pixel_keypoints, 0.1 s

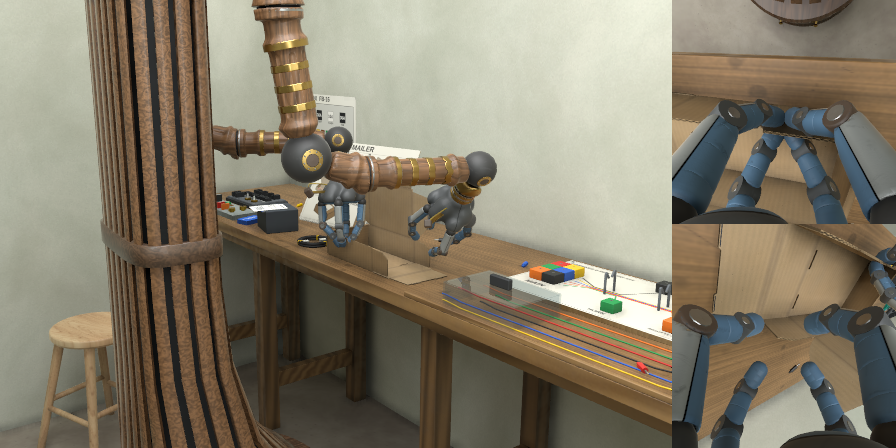R 251 36 1951, -29 58 76, 0 -80 61, 65, tips 0 -42 179, 42 0 179, 0 42 179, -42 0 178. L 23 49 2110, 6 100 5, -98 5 18, 3, tips 0 14 177, 14 2 176, 1 -9 178, -9 1 178. Base. Camera 594, -1 -97 -23

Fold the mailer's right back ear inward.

R607496506594558507586514506t500500500i500500499m501501500r500500500 L505464501504527500509527501t496483489i488487493m494537469r537510469 B500500500
